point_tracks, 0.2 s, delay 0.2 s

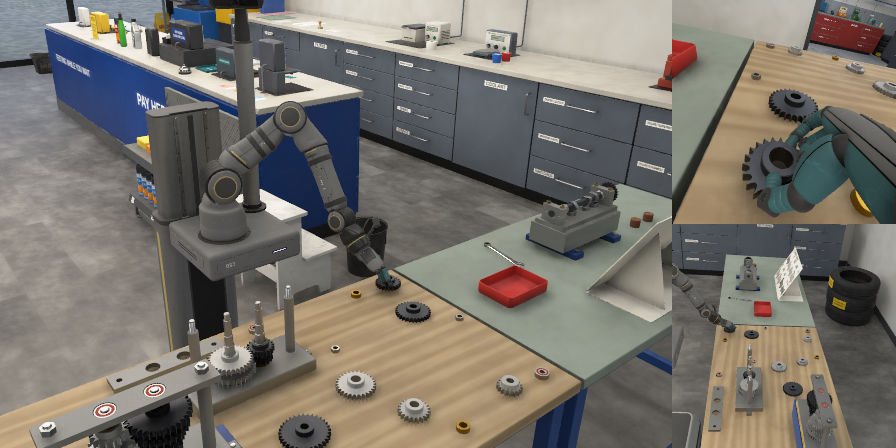R 147 159 1797, 51 72 47, 23 41 -88, 19, tips 14 17 91, 14 60 92, 6 37 54. Base. Camera 1733, 0 -91 -41
0: (366.9, 249.9, 1.741)
1: (385.9, 276.7, 1.815)
2: (390.2, 283.6, 1.780)
3: (0.014, 0.017, 0.091)
4: (0.014, 0.060, 0.092)
5: (0.006, 0.037, 0.054)
base: (0.000, 0.000, 0.000)

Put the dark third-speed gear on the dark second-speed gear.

0: (365.6, 248.8, 1.734)
1: (385.7, 277.2, 1.801)
2: (388.3, 281.4, 1.779)
3: (0.014, 0.029, 0.087)
4: (0.016, 0.048, 0.086)
